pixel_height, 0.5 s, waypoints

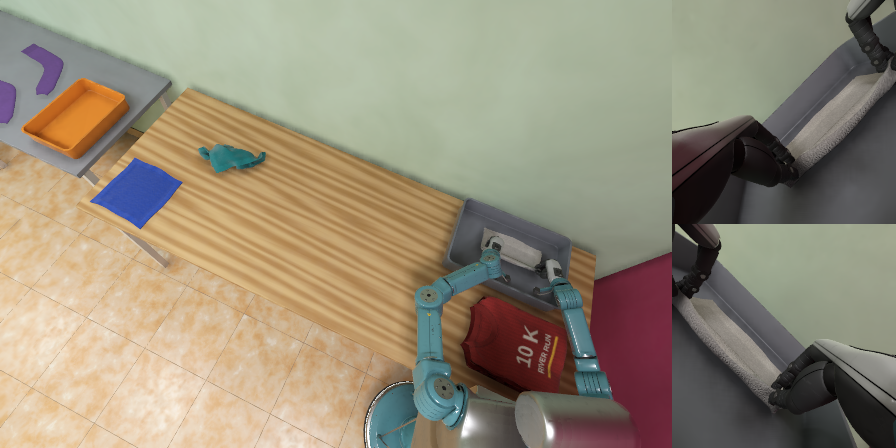R 933 1250 439, 9 94 32, 27 -33 90, 0, tips 16 36 125, 21 51 126, 2 49 125. L 742 1251 524, 17 94 28, -48 33 -81, 1, tips 15 -38 126, 20 -54 126, 3 -54 126. Base. Camera 1296, 7 90 44, 100 -8 0

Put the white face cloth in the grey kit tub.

R537269044498500500500t503531486i498477490m502491495 L488248043498500501499t504467484i499523489m501511494 B500500500
